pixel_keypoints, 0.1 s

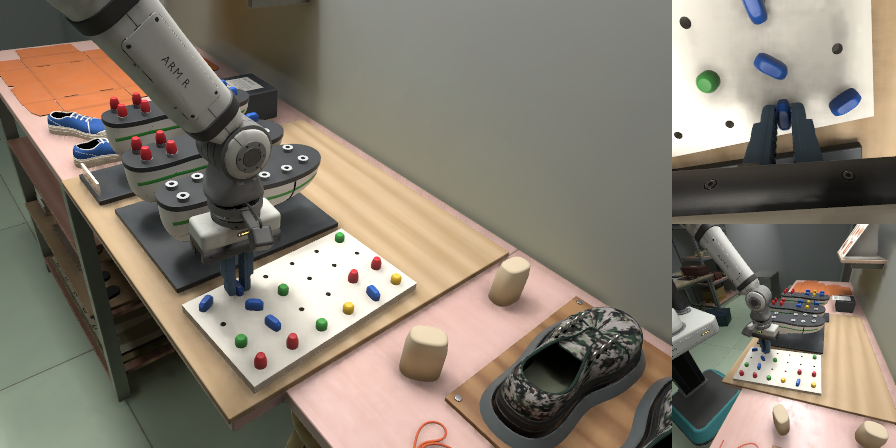R -142 85 741, -9 81 59, -83 27 -50, 12. Camera 558, 9 -80 -59

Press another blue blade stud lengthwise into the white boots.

R399485500407583496395590504
